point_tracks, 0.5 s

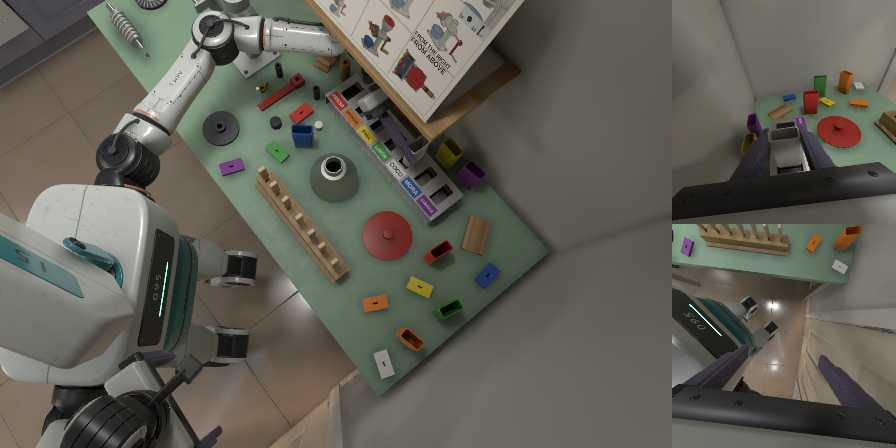R -232 272 691, 0 23 97, 59 78 -18, 128. L 191 -170 990, 54 79 29, -79 59 -14, 51. Camera 1063, 0 -23 -97
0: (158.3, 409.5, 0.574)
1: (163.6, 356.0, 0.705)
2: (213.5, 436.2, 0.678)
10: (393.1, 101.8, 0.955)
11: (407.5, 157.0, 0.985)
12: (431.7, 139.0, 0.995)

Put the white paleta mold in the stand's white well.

0: (158.1, 409.4, 0.574)
1: (163.5, 355.8, 0.705)
2: (213.4, 436.1, 0.678)
10: (391.7, 100.6, 0.957)
11: (406.9, 155.2, 0.988)
12: (429.5, 138.3, 0.997)
